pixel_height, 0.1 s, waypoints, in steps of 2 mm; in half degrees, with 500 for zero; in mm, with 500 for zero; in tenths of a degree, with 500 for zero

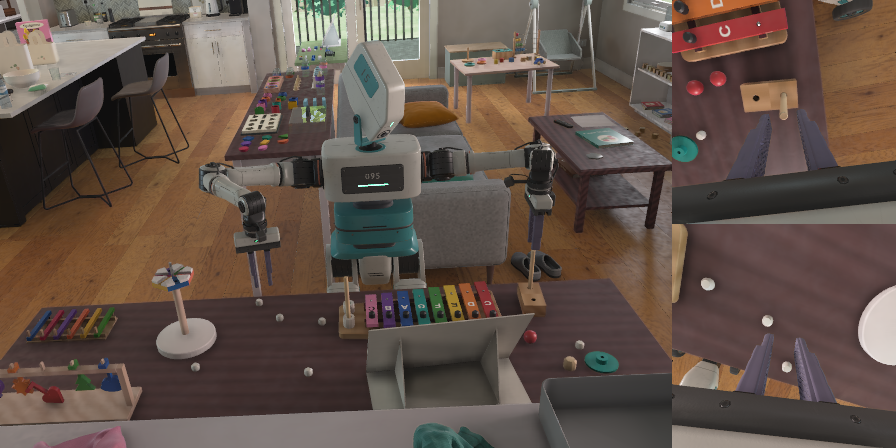R -284 941 1524, 0 100 0, -98 0 -18, 29. L 531 885 1566, 0 100 0, 6 0 100, 35. Base. Camera 1830, -3 45 89, 100 7 0

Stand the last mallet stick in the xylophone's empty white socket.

R262280444500500500500 L532249459500500500500 B501500500
